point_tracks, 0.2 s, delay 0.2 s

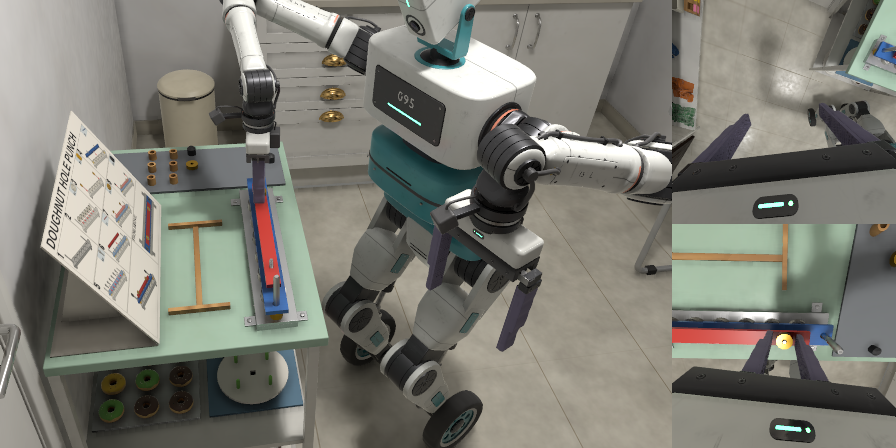R -171 -74 1460, -6 77 64, -6 -64 77, 42. L 188 120 927, -6 77 64, -61 -53 59, 128. Base. Camera 972, 6 -77 -64
0: (257.6, 144.2, 1.384)
1: (257.9, 198.2, 1.437)
2: (258.7, 181.6, 1.484)
10: (485.4, 244.7, 0.851)
11: (431.6, 277.5, 0.971)
12: (507.8, 341.6, 0.884)
base: (0.000, 0.000, 0.000)

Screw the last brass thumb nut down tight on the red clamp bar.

0: (257.4, 140.4, 1.380)
1: (257.7, 194.7, 1.432)
2: (258.5, 178.2, 1.480)
10: (485.4, 244.7, 0.851)
11: (431.6, 277.5, 0.971)
12: (507.9, 341.6, 0.884)
